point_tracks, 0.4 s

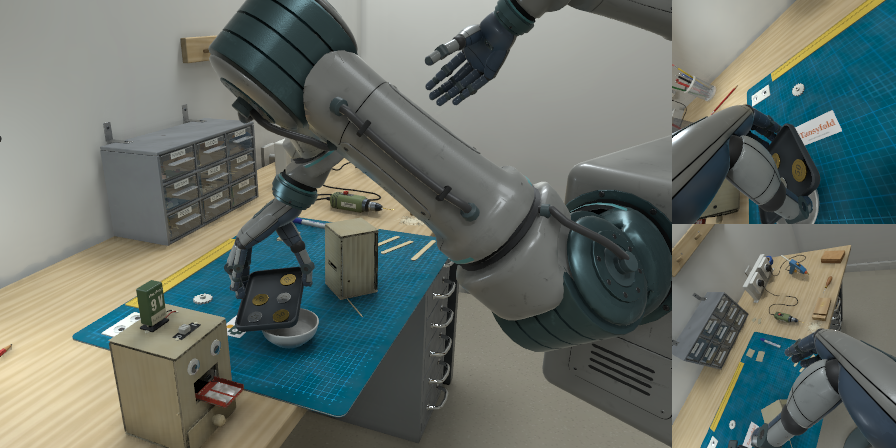R 157 -243 918, -84 54 5, 16 17 97, 93, tips 15 -10 122, 21 103 119, 4 105 123, -13 105 119, -28 101 98. L -93 87 850, 18 96 24, 98 -14 -16, 85, tips 14 2 122, 21 -99 120, 5 -98 123, -13 -93 120, -28 -94 102. Camera 453, -1 -94 -35
0: (494.9, 32.6, 0.913)
1: (431.9, 57.7, 0.863)
2: (431.7, 87.6, 0.973)
3: (0.015, -0.010, 0.122)
4: (0.021, 0.103, 0.119)
5: (0.004, 0.105, 0.123)
6: (-0.013, 0.105, 0.119)
7: (-0.028, 0.101, 0.098)
10: (256.4, 203.7, 0.821)
11: (307.0, 276.2, 0.841)
12: (239.9, 285.0, 0.858)
13: (0.014, 0.002, 0.122)
14: (0.021, -0.099, 0.120)
15: (0.005, -0.098, 0.123)
16: (-0.013, -0.093, 0.120)
17: (-0.028, -0.094, 0.102)

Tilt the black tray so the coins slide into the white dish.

0: (494.9, 32.6, 0.912)
1: (431.9, 57.7, 0.863)
2: (431.7, 87.6, 0.973)
10: (232.8, 198.3, 0.800)
11: (289.2, 259.9, 0.850)
12: (231.9, 278.0, 0.850)
13: (0.016, -0.032, 0.120)
14: (0.021, -0.080, 0.123)
15: (0.004, -0.087, 0.123)
16: (-0.013, -0.091, 0.120)
17: (-0.028, -0.095, 0.102)
